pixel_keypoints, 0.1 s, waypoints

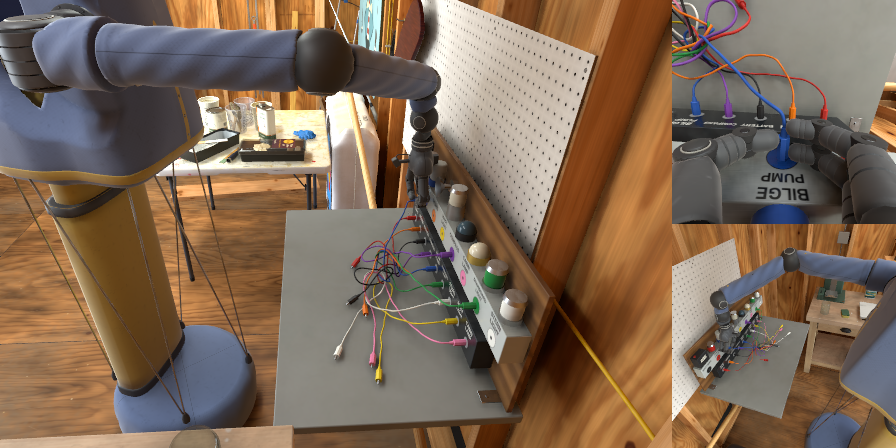R 250 -68 1337, 4 83 55, -6 -55 83, 8, tips 0 -17 157, 15 11 159, -15 16 159. Base. Camera 837, 1 -84 -54

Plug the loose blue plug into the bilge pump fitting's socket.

R583413501582471496579460505t500494502i500510501m500507501 B500500500
